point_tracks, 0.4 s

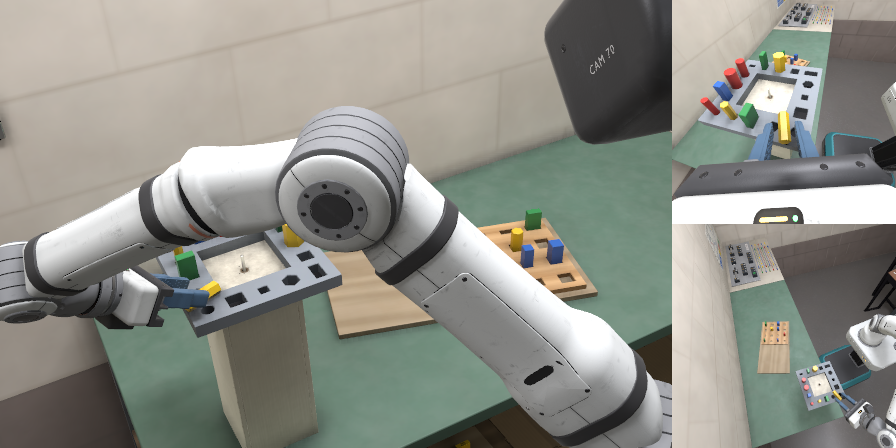R -183 84 979, 61 11 78, 72 34 -61, 30. Camera 1738, -7 -82 -56
0: (106.0, 286.2, 0.886)
1: (175.3, 283.3, 0.995)
2: (199.7, 299.2, 0.964)

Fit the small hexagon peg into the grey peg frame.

0: (108.0, 293.2, 0.891)
1: (176.4, 289.1, 1.000)
2: (200.9, 305.4, 0.970)
